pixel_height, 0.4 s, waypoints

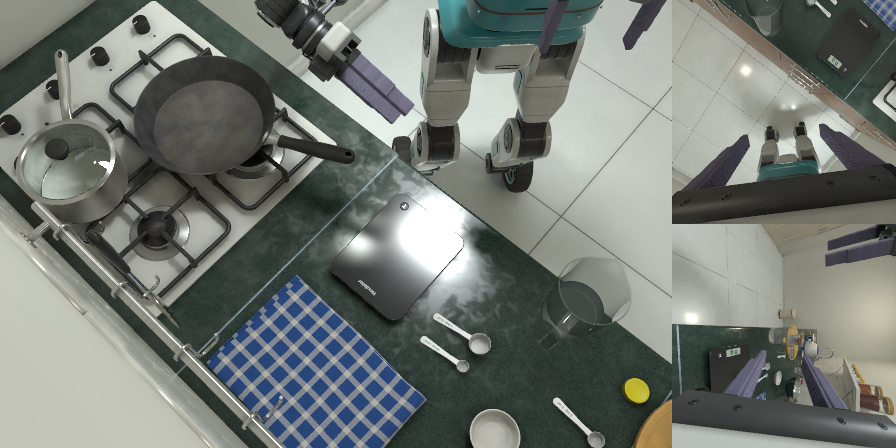R 94 901 611, 75 40 -53, 20 -90 -39, 65. L 397 832 695, 0 100 0, -100 0 -4, 128. Camera 1158, -1 91 41, 100 1 0

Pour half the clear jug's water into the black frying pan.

R427157237524518465488 L586040326
